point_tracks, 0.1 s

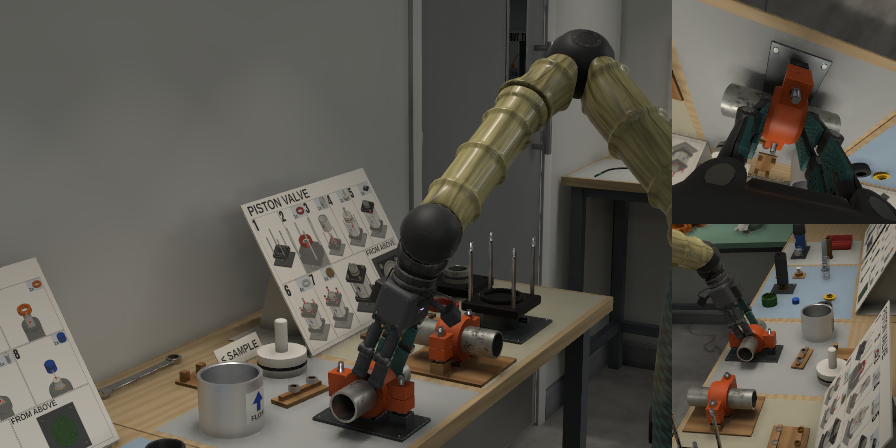R 66 213 1642, -30 87 40, -54 20 -82, 46. Camera 683, -2 -97 -23
0: (404.5, 297.7, 1.593)
1: (389.8, 357.8, 1.668)
2: (367.7, 370.9, 1.615)

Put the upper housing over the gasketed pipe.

0: (404.6, 297.8, 1.594)
1: (391.7, 356.7, 1.674)
2: (365.6, 372.2, 1.610)
